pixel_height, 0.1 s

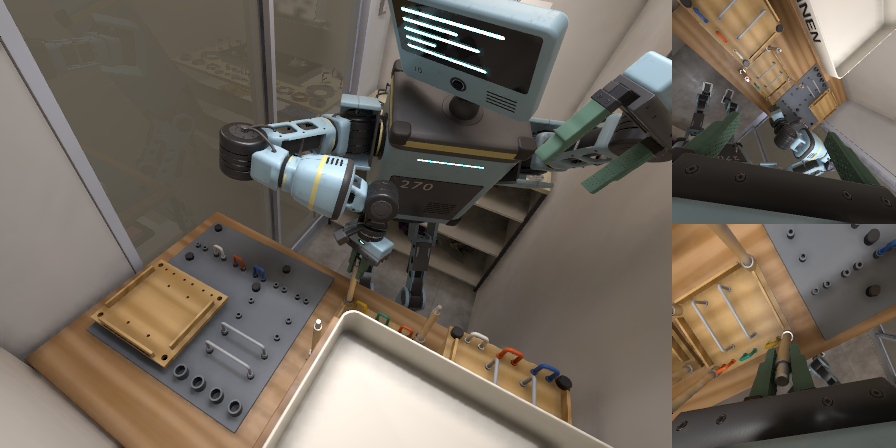R 111 616 469, -12 98 -14, -71 1 70, 17. L 323 198 332, -43 90 -1, -89 -42 -17, 110. Base. Camera 780, 7 70 71, 100 -10 0

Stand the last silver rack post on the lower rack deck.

R355270161500500500483 L573167582
